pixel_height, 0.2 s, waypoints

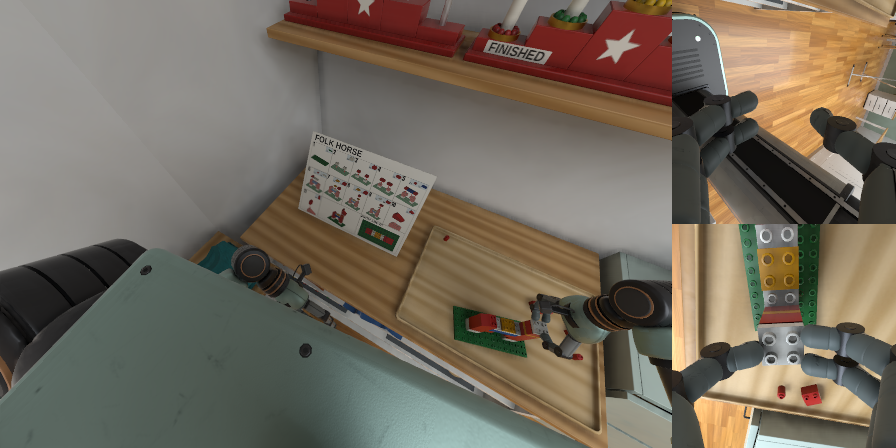R 491 589 82, 0 100 -1, 24 1 97, 25, tips 0 -23 130, 12 19 131, -12 19 131. L -31 597 97, 63 68 -37, 62 -73 -30, 39, tips 0 29 146, 12 -28 147, -12 -28 147. Base. Camera 728, 0 84 54, 100 0 0

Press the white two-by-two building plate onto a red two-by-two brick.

R537327132500500500485t500508497i500493497m500495498 L323320131500500500499t500500500i500500499m500500499 B500500500
